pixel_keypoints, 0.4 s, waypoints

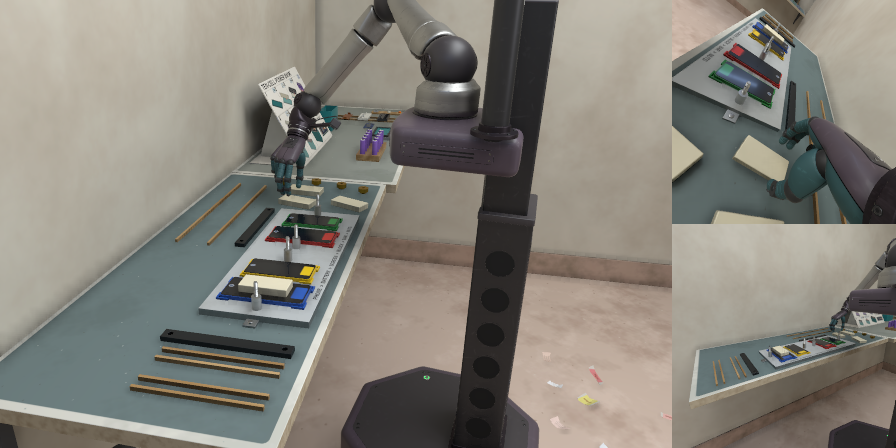R -120 -101 1592, -2 93 36, -43 32 -84, 56, tips 15 11 125, 23 82 126, 6 82 125, -10 41 66, -21 39 59. Base. Camera 573, 1 -92 -39

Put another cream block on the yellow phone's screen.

R455398506463453509449467506t500500500i500500500m500500500l500500500 B500500500
